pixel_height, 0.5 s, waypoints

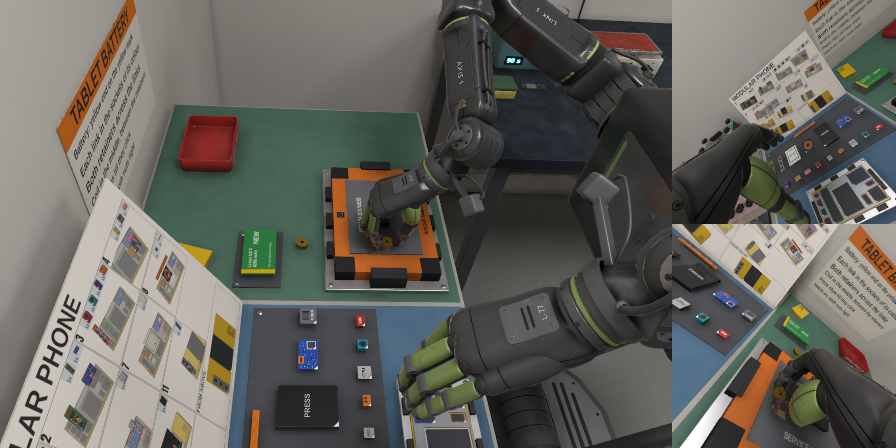R 131 667 600, 1 100 0, -100 1 -4, 13, tips 15 32 124, 24 59 126, 6 59 125, -10 40 59, -21 39 54. L 159 463 245, 0 100 0, 100 0 3, 96, tips 15 12 123, 21 -106 124, 4 -106 125, -13 -107 122, -28 -104 102. Base. Camera 710, 5 73 69, 100 -7 0

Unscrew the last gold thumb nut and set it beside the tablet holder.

R386239043499405500487t501519494i498489496m500492497r500501497l500501498 L469375247 B500500500
